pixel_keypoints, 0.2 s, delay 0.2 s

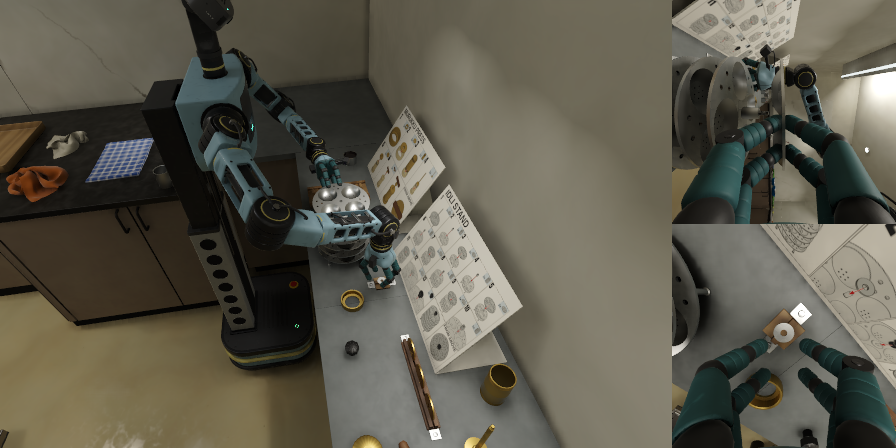R 128 155 1111, 4 72 69, 81 38 -44, 31, tips 19 -24 131, 19 24 131, -19 24 131, -19 -23 131. L -7 -122 1177, 30 65 -70, -4 -72 -69, 0, tips 18 5 130, 19 -7 130, -19 -6 131, -19 6 130. Base. Camera 945, -5 -72 -69

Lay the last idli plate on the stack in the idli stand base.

R544535500534569502550583498t500493502i500507502m500507502r500492502 L486411501497438501497445501t499475484i500537471m500538469r500465470 B500500500
